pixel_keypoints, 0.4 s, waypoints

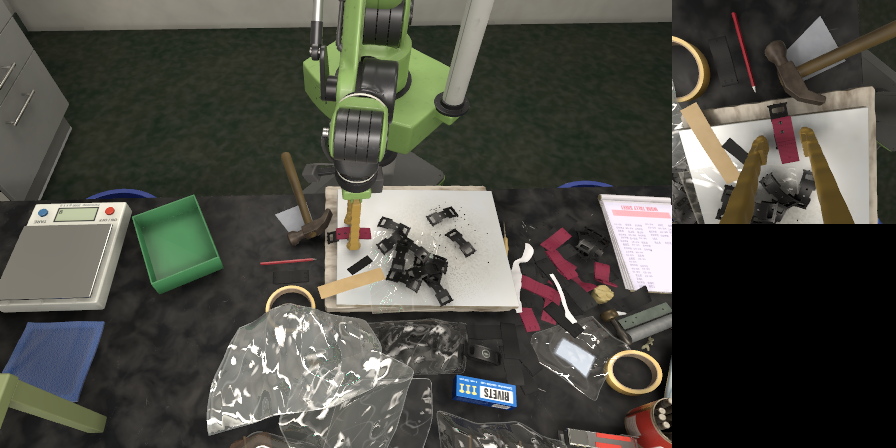R 32 13 843, 0 56 83, -7 -83 56, 44. Camera 1510, 1 -56 -83

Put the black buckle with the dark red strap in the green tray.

R518454506517530505514489505
